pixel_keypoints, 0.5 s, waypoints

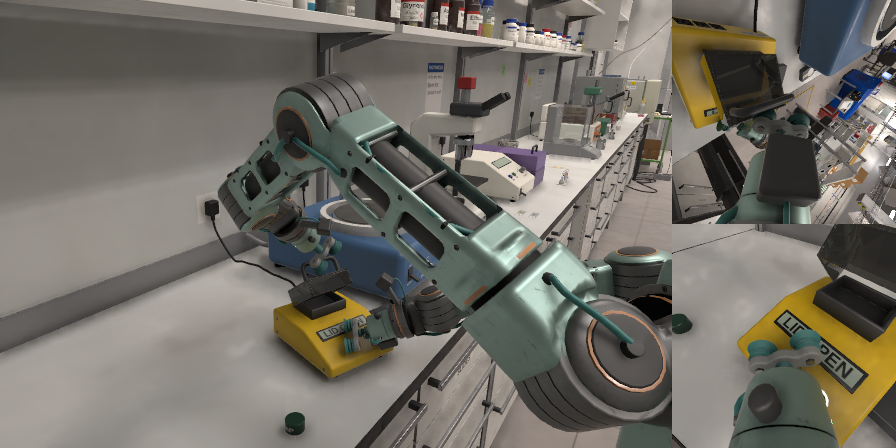R 10 217 919, -91 34 22, -2 -59 81, 40. L -16 66 966, 54 54 64, 57 -80 19, 40. Camera 1452, 2 -95 -32

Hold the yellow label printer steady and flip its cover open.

R563649503504697504503659503 L438472541481504538465538538
